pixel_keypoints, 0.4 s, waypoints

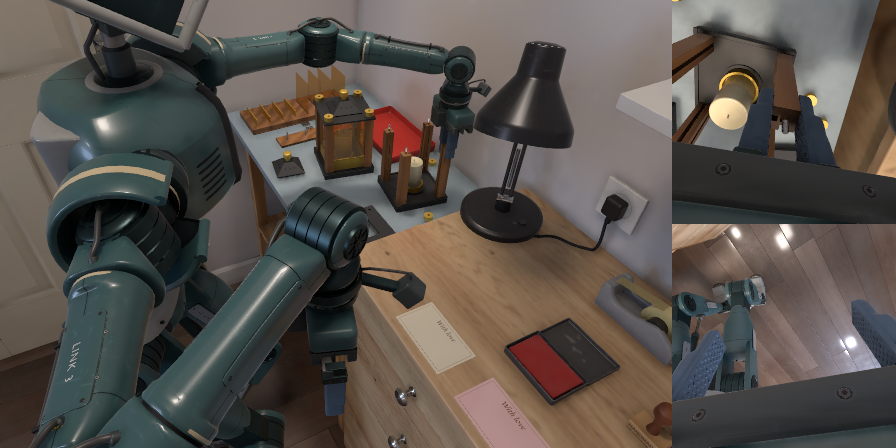R -9 159 605, 0 75 66, 13 66 -74, 110. L 258 -172 1194, 1 75 66, 30 62 -72, 19. Base. Camera 1597, 0 -75 -67

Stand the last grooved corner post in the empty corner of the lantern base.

R491599500 L616318500614396497604379504 B500500500
